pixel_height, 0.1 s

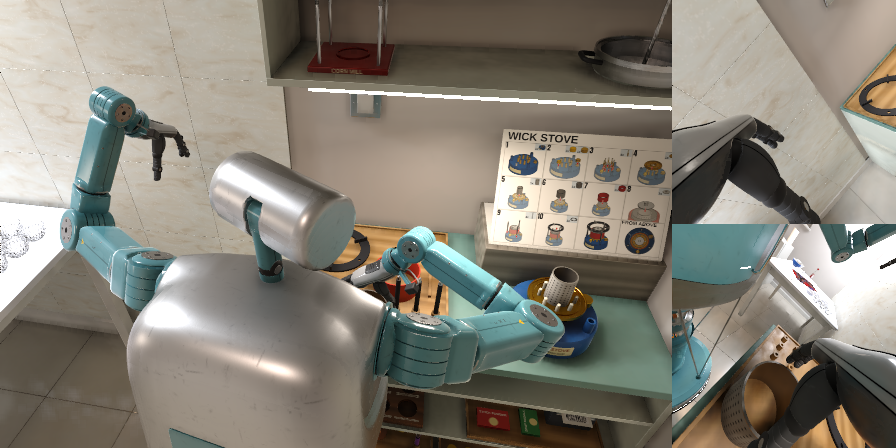R 56 849 755, 0 100 0, -98 0 21, 96, tips 15 -16 120, 21 111 121, 4 115 120. L -425 583 988, 0 100 0, -32 0 -95, 96, tips 15 12 123, 21 -106 124, 4 -106 125. Base. Camera 940, -1 62 78, 100 2 0

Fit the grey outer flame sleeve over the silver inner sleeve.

R365306078500500500500t500510503i500493503m500495501 L170163357 B500500500
